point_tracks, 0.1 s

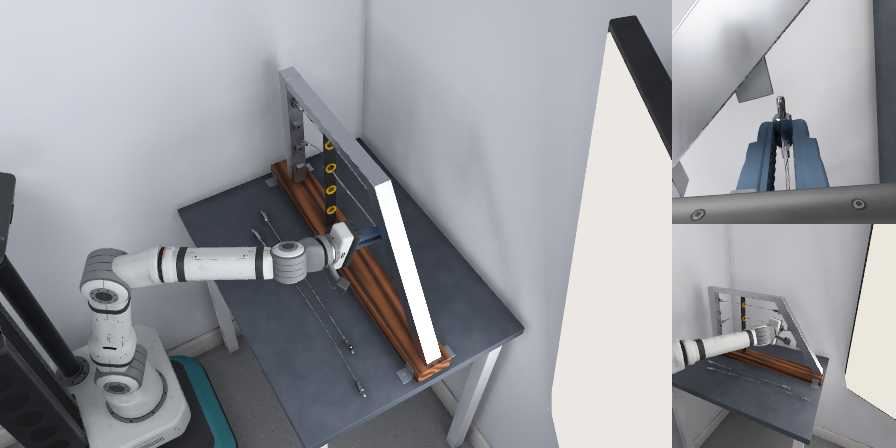R 92 21 1383, 84 -25 48, -24 62 75, 12. Base. Camera 1322, -1 -64 -77
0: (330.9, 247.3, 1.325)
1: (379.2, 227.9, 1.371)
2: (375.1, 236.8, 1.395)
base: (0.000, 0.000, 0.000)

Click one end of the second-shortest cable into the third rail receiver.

0: (328.9, 243.6, 1.324)
1: (377.3, 224.1, 1.368)
2: (375.6, 230.4, 1.382)
